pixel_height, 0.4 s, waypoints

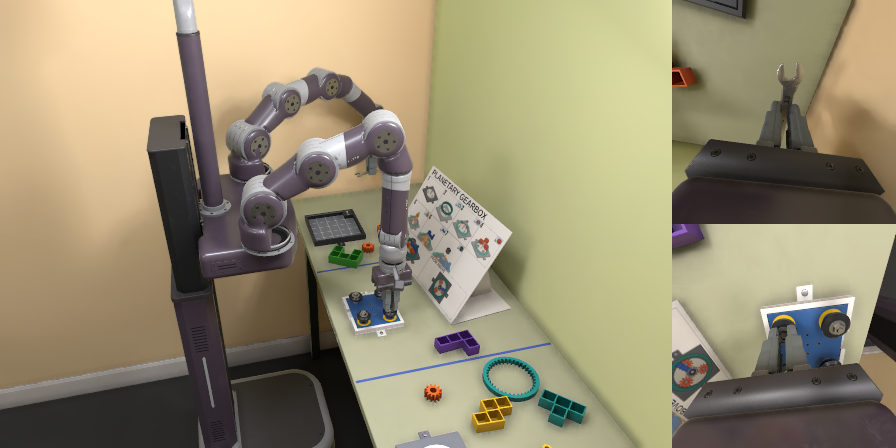R 126 981 1172, -1 100 0, -96 -1 -29, 12. L 112 920 1869, -1 100 -1, -29 0 96, 13. Base. Camera 1040, -1 52 85, 100 2 0

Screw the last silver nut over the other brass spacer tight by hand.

R389304060499602500488 L370169119500501501487 B500500500
